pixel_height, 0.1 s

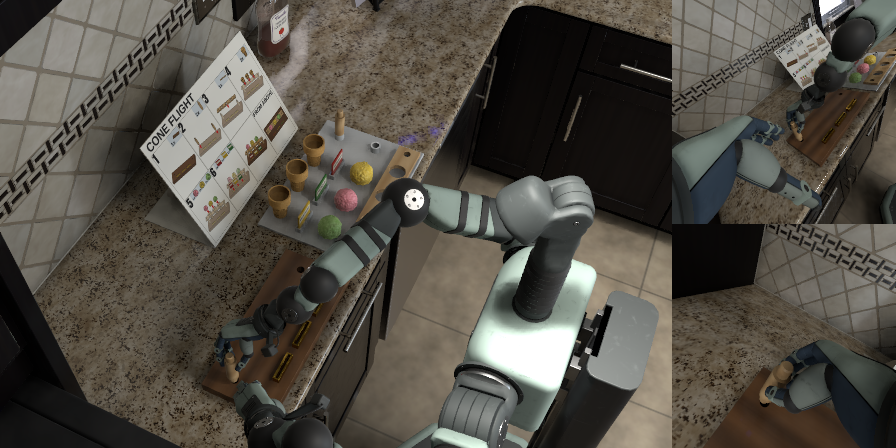R -175 1408 738, -18 90 -40, -91 0 42, 17, tips 13 25 104, 17 54 105, 3 54 104, -10 49 102. L -78 1248 577, 29 91 29, 71 0 -70, 81, tips 13 10 103, 18 -89 104, 3 -90 105, -11 -90 102. Base. Camera 1506, 2 79 61, 100 -2 0

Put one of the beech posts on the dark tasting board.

R231362096501500500485t502517494i500488496m500495498r500501500 L273405258500500500500 B500500500
